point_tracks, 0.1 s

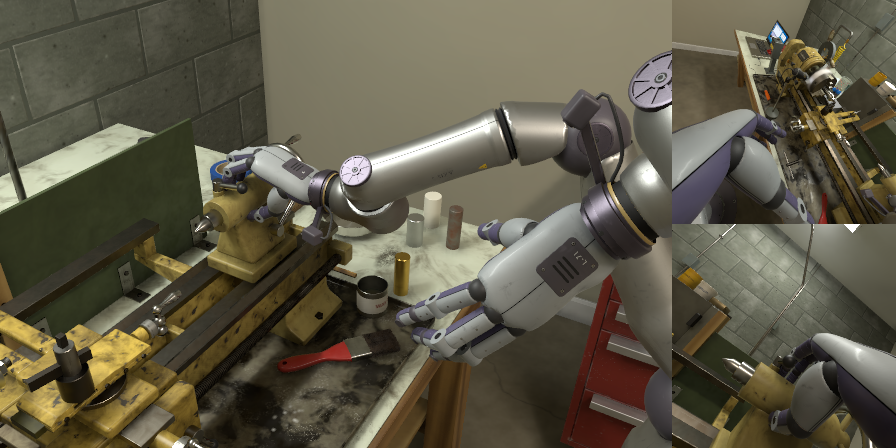R -156 -42 1023, -65 35 68, -57 -81 -12, 44, tips 11 16 136, 25 77 138, 5 78 138, -14 78 134. L 113 51 615, -38 13 91, 62 -70 36, 106, tips 17 12 136, 28 -115 137, 5 -116 138, -18 -116 134. Camera 1623, -1 -84 -53
0: (281.9, 166.2, 0.941)
1: (249.5, 213.2, 1.027)
2: (225.8, 180.2, 1.019)
3: (0.011, 0.016, 0.136)
4: (0.025, 0.077, 0.138)
5: (0.005, 0.078, 0.138)
6: (-0.014, 0.078, 0.134)
10: (536.8, 267.8, 0.505)
11: (487.7, 230.8, 0.638)
12: (415.4, 325.8, 0.592)
13: (0.017, 0.012, 0.136)
14: (0.028, -0.115, 0.137)
15: (0.005, -0.116, 0.138)
16: (-0.018, -0.116, 0.134)

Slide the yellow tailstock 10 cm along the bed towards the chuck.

0: (273.7, 174.5, 0.928)
1: (238.2, 217.4, 1.013)
2: (219.7, 192.1, 1.006)
3: (0.018, 0.047, 0.130)
4: (0.024, 0.062, 0.134)
5: (0.005, 0.069, 0.135)
6: (-0.014, 0.074, 0.133)
10: (536.6, 268.4, 0.505)
11: (487.7, 231.1, 0.637)
12: (415.2, 326.2, 0.592)
